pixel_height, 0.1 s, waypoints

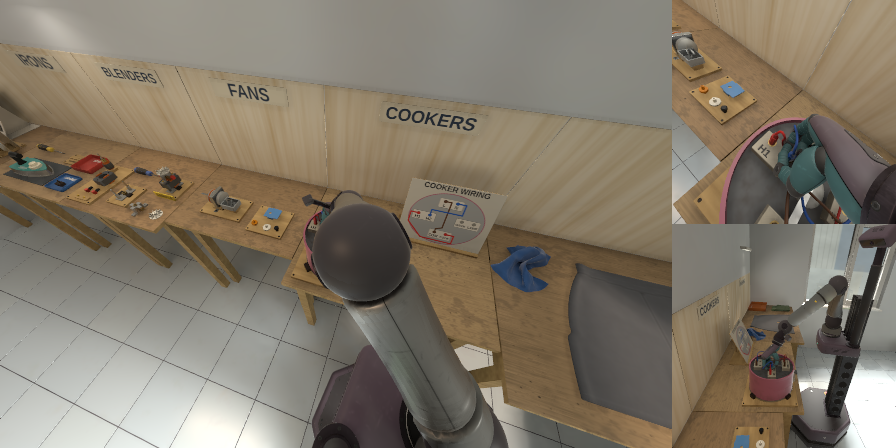R -47 625 483, -31 94 -12, -2 12 99, 0, tips 21 43 105, 19 50 107, 7 45 63, -10 43 57, -22 42 51. Base. Camera 795, 0 78 62, 100 0 0

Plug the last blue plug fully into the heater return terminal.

R322225172500500500500t497495501i499506499m500497507r500498504l501498504 B500499500
